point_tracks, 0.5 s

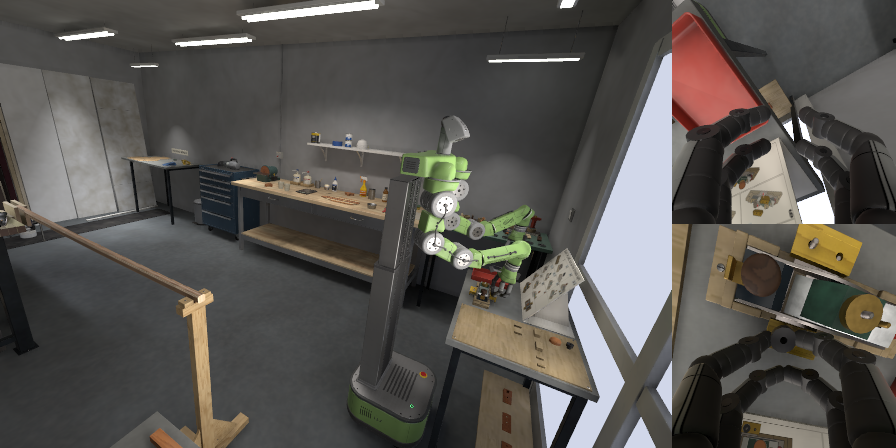R 795 343 1460, -18 89 42, 17 -39 91, 16, tips 18 -16 146, 18 15 146, -18 4 142, -18 -5 142. L 1025 178 1727, -9 95 32, 88 -7 46, 26, tips 18 21 146, 18 -21 147, -18 -21 147, -18 21 147. Base. Camera 766, 8 -94 -32
0: (506.8, 272.7, 1.410)
1: (497.6, 294.9, 1.444)
2: (495.3, 290.6, 1.476)
3: (0.018, -0.016, 0.146)
4: (0.018, 0.015, 0.146)
5: (-0.018, 0.004, 0.142)
6: (-0.018, -0.005, 0.142)
10: (516.8, 234.4, 1.689)
11: (513.4, 253.1, 1.737)
12: (508.6, 254.1, 1.716)
13: (0.018, 0.021, 0.146)
14: (0.018, -0.021, 0.147)
15: (-0.018, -0.021, 0.147)
16: (-0.018, 0.021, 0.147)
base: (0.000, 0.000, 0.000)

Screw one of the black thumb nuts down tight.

0: (507.0, 272.5, 1.409)
1: (497.0, 293.9, 1.448)
2: (496.5, 291.7, 1.466)
3: (0.019, 0.013, 0.131)
4: (0.017, -0.024, 0.123)
5: (-0.018, -0.022, 0.125)
6: (-0.018, 0.022, 0.124)
10: (516.9, 234.4, 1.689)
11: (513.4, 253.1, 1.737)
12: (508.7, 254.1, 1.716)
